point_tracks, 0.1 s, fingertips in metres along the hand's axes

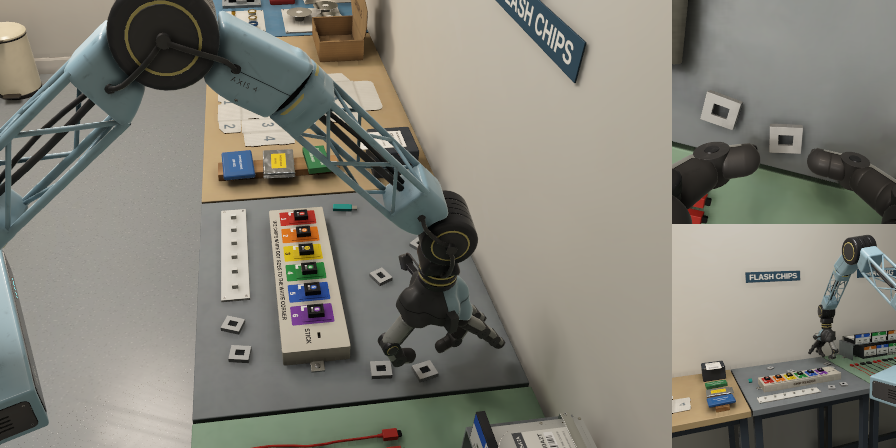R 152 221 1093, -2 78 62, 93 -22 30, 39, tips 0 -32 158, 30 125 157, 0 30 160, -30 124 157. Camera 899, 1 -78 -62
0: (431.8, 303.2, 1.018)
1: (408.5, 357.2, 1.084)
2: (439.1, 347.7, 1.101)
3 thumb: (0.000, -0.032, 0.158)
4 index: (0.030, 0.125, 0.157)
5 middle: (0.000, 0.030, 0.160)
6 ring: (-0.030, 0.124, 0.157)

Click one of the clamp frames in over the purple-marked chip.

0: (434.5, 307.2, 1.018)
1: (411.5, 361.2, 1.084)
2: (442.0, 351.4, 1.102)
